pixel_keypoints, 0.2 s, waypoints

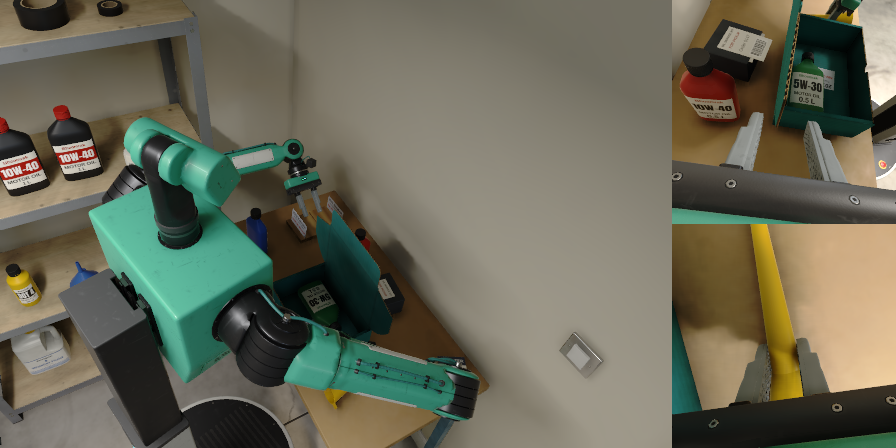R 40 472 1457, 17 68 71, 53 55 -65, 25. L -79 -43 1633, 32 95 2, -86 31 -40, 40. Base. Camera 1406, 8 -69 -72

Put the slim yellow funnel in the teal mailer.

R507695481512722476515730486 L464428500 B500500500
